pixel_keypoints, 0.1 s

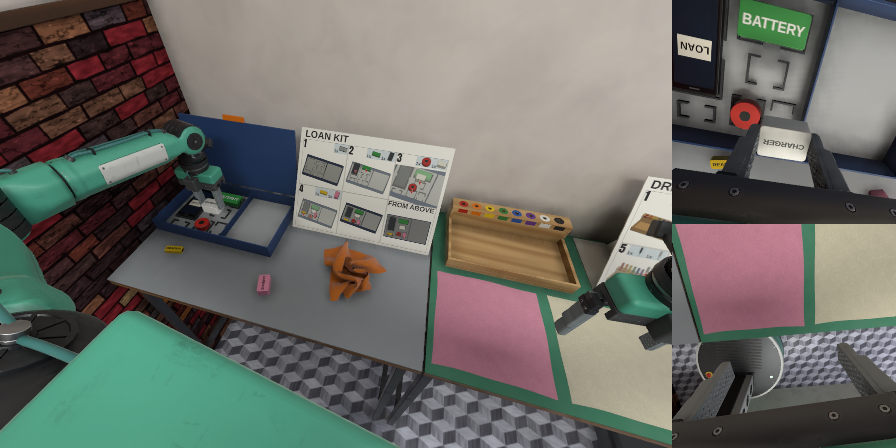R 411 166 429, 0 68 73, 98 14 -13, 110. L -361 -61 820, 1 69 72, 97 18 -18, 49. Base. Head 24 46. Camera 659, 0 -69 -73

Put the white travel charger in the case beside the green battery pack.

R836603501721649500815673500 L363408554385459550368454549 B500500500
